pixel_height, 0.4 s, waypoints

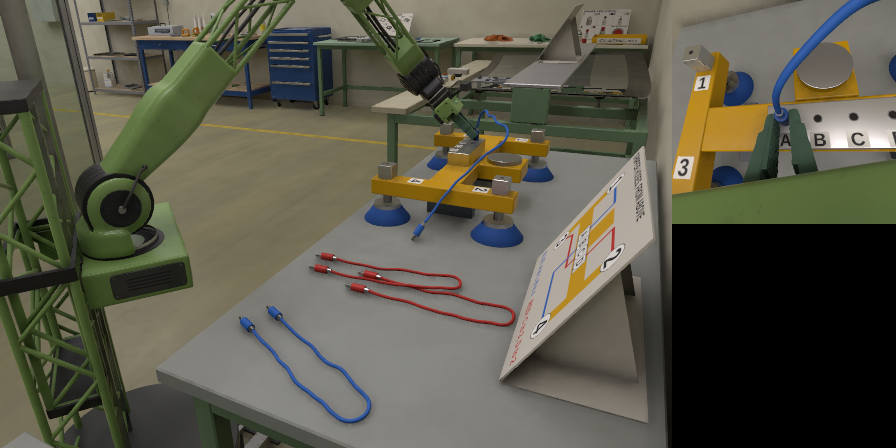R 384 380 1436, 67 70 -23, -32 0 -95, 14. Base. Camera 533, -1 40 91, 100 4 0

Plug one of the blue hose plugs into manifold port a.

R476136155500500500514 B500500500
